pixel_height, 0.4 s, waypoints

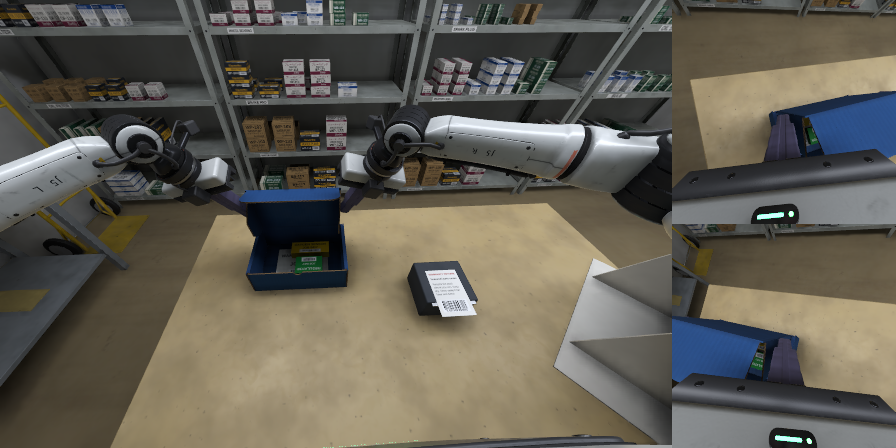R 24 379 433, -33 89 32, 94 30 14, 0. L -226 381 420, 30 88 36, 95 -31 -5, 0. Base. Camera 559, 0 71 70, 100 0 0

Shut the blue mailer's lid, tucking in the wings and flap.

R343224154498498501500 L248228151498502498501 B500500500
